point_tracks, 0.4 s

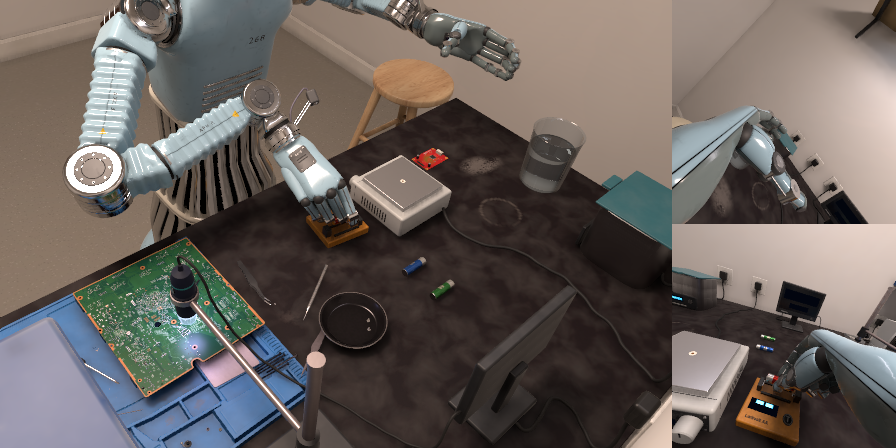R 15 -19 1080, 28 56 78, 52 59 -61, 0, tips 18 75 127, 17 101 127, 7 69 70, -10 63 61, -21 62 54. L 279 -325 1167, -15 70 -70, -98 -17 4, 108, tips 16 -23 126, 25 -155 127, 7 -155 127, -11 -156 122, -28 -156 103. Camera 795, 8 -71 -70
0: (323.6, 170.6, 0.986)
1: (340.5, 209.1, 1.086)
2: (346.4, 215.6, 1.074)
3: (0.018, 0.075, 0.127)
4: (0.017, 0.101, 0.127)
5: (0.007, 0.069, 0.070)
6: (-0.010, 0.063, 0.061)
7: (-0.021, 0.062, 0.054)
10: (477.4, 26.7, 1.251)
11: (445.7, 50.5, 1.169)
12: (511.1, 61.2, 1.165)
13: (0.016, -0.023, 0.126)
14: (0.025, -0.155, 0.127)
15: (0.007, -0.155, 0.127)
16: (-0.011, -0.156, 0.122)
17: (-0.028, -0.156, 0.103)

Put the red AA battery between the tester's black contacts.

0: (323.5, 178.0, 0.995)
1: (340.3, 215.1, 1.095)
2: (346.0, 221.7, 1.083)
3: (0.017, 0.080, 0.126)
4: (0.017, 0.098, 0.127)
5: (0.007, 0.068, 0.071)
6: (-0.010, 0.064, 0.061)
7: (-0.020, 0.062, 0.054)
10: (477.5, 26.8, 1.251)
11: (445.8, 50.7, 1.169)
12: (511.2, 61.3, 1.164)
